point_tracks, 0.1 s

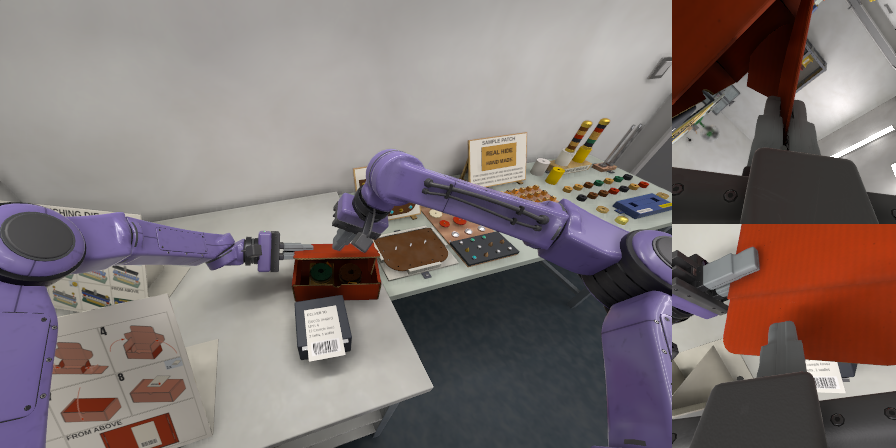R 6 40 557, -42 55 72, 91 30 29, 0. L -73 69 662, 96 3 28, 5 -100 -7, 8. Base. Head -2 42. Camera 632, 0 -74 -67
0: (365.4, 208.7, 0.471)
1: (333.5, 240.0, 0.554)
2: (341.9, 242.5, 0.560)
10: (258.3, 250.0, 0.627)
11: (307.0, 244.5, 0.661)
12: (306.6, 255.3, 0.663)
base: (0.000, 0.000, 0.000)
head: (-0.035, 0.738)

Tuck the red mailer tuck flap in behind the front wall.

0: (365.8, 222.9, 0.479)
1: (334.3, 251.8, 0.562)
2: (342.5, 254.2, 0.568)
10: (258.1, 250.4, 0.628)
11: (306.8, 246.2, 0.661)
12: (306.5, 253.9, 0.663)
